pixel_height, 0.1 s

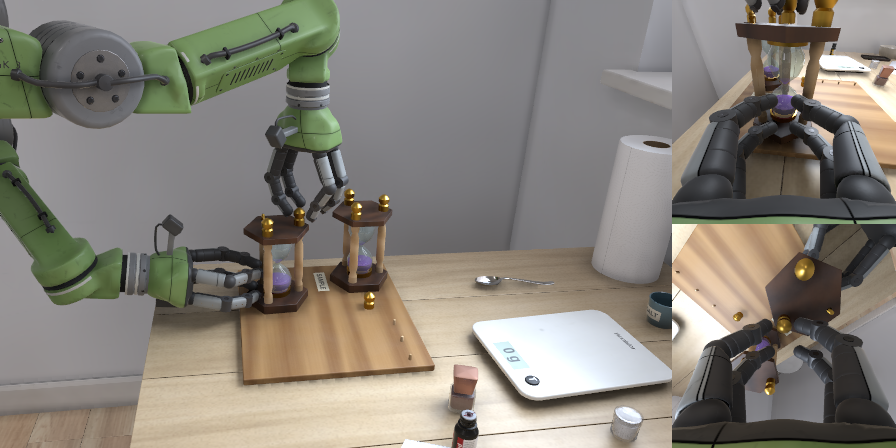R -32 349 844, 0 100 0, -89 0 46, 23, tips 18 -20 147, 18 19 147, -18 19 146, -18 -20 147. L -109 458 811, 95 16 26, 27 -1 -96, 13, tips 18 15 146, 18 -15 146, -18 -15 146, -18 15 147. Base. Camera 506, 1 41 91, 100 -4 0

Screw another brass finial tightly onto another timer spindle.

R300204157500445500499t500500500i500500500m500500500r500500500 L249283039500500502501i500499501m500498500r500501500 B500500500
